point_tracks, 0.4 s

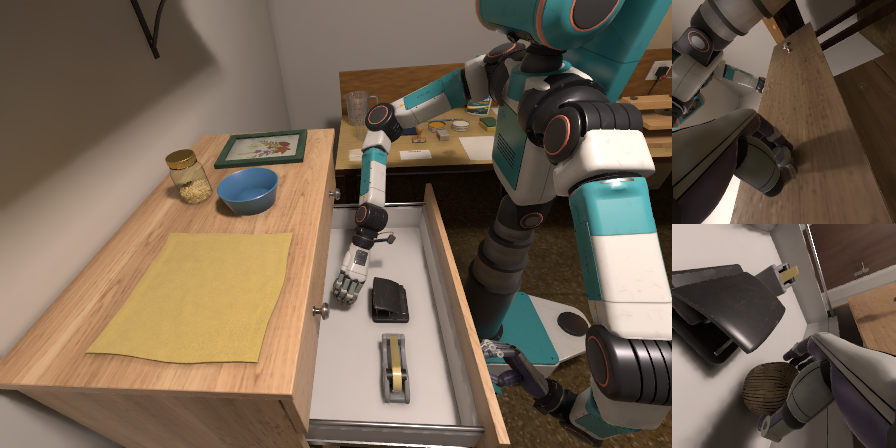R 38 187 915, -36 68 64, -7 66 -75, 83, tips 15 -2 122, 21 96 121, 4 96 123, -12 96 120, -28 95 102. L 323 321 711, -99 5 14, -1 91 -41, 16, tips 16 -33 121, 23 -64 123, 3 -63 122, -12 -58 120, -28 -60 108. Camera 796, -8 -75 -65
0: (364.5, 261.5, 0.839)
1: (348.3, 272.3, 0.954)
2: (347.0, 300.3, 0.877)
3: (0.015, -0.002, 0.122)
4: (0.021, 0.096, 0.121)
5: (0.004, 0.096, 0.123)
6: (-0.012, 0.096, 0.120)
7: (-0.028, 0.095, 0.102)
10: (529.8, 361.6, 0.695)
11: (475.5, 369.6, 0.704)
12: (472.8, 352.6, 0.719)
13: (0.016, -0.033, 0.121)
14: (0.023, -0.064, 0.123)
15: (0.003, -0.063, 0.122)
16: (-0.012, -0.058, 0.120)
17: (-0.028, -0.060, 0.108)

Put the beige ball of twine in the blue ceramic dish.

0: (362.9, 264.3, 0.847)
1: (346.9, 276.3, 0.956)
2: (345.6, 300.7, 0.889)
3: (0.015, 0.004, 0.122)
4: (0.021, 0.091, 0.122)
5: (0.004, 0.088, 0.123)
6: (-0.012, 0.090, 0.120)
7: (-0.028, 0.089, 0.105)
10: (531.7, 361.9, 0.692)
11: (476.6, 366.5, 0.705)
12: (475.0, 356.4, 0.713)
13: (0.021, -0.070, 0.099)
14: (0.020, -0.038, 0.113)
15: (0.004, -0.051, 0.117)
